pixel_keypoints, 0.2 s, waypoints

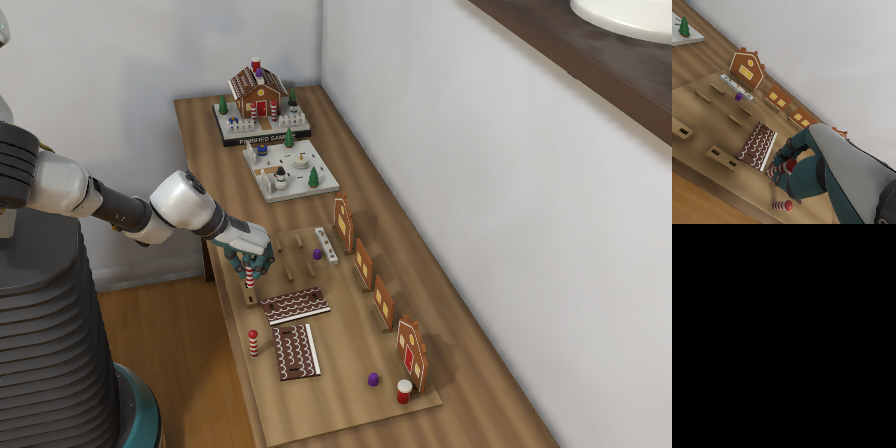R -163 87 1211, -2 80 60, 95 -17 26, 5, tips 15 36 124, 24 55 125, 7 58 126, -10 42 56, -22 42 51. Base. Camera 955, 3 -80 -60

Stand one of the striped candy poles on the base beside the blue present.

R409487497407566498418563497t501512496i499496499m500494497r500500501l500500500 B500500500
